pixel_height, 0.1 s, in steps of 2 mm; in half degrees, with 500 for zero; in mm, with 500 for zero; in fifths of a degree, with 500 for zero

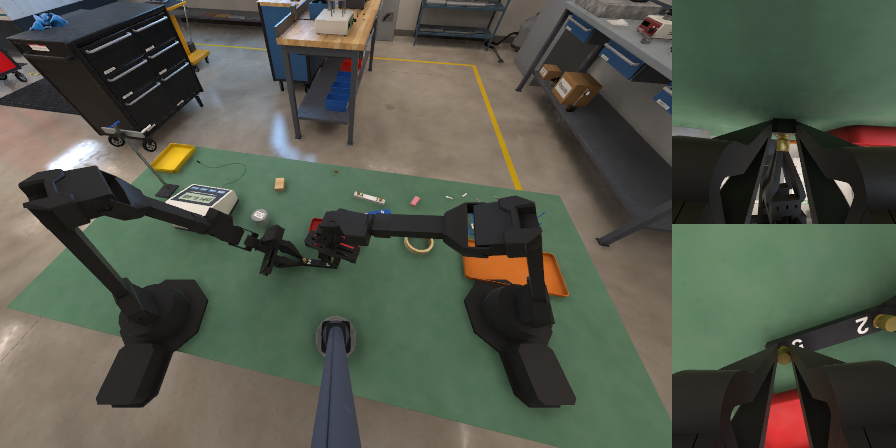R -11 627 298, 1 100 0, -92 1 38, 11. L -115 643 310, 82 56 -11, 13 0 99, 19. Head 0 55. Camera 1508, 0 82 57, 100 0 0

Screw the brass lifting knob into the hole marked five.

R331261440501552500490 L298259432500500500490
